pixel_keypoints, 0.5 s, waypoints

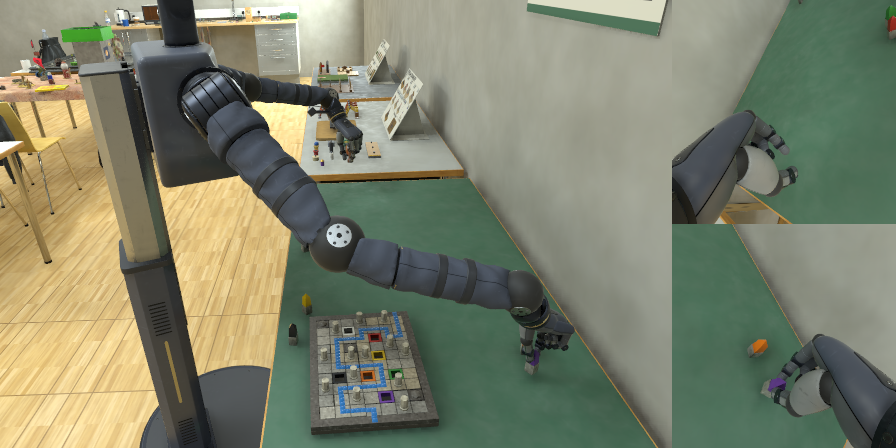R 387 252 954, 4 89 45, 82 -28 49, 1, tips 15 34 124, 16 58 126, 6 43 68, -10 41 60, -21 40 55. L 43 -237 1751, 3 89 45, -70 -30 65, 8, tips 15 -30 124, 15 -64 126, 6 -43 74, -10 -40 66, -21 -39 60. Base. Camera 732, -3 -89 -46

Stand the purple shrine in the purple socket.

R666593460655675464662671460t502518493i503482493m500500496r500502496l500502497 L510351499508399500514401500t500500500i500500500m500500500r500500500l500500500 B500500500
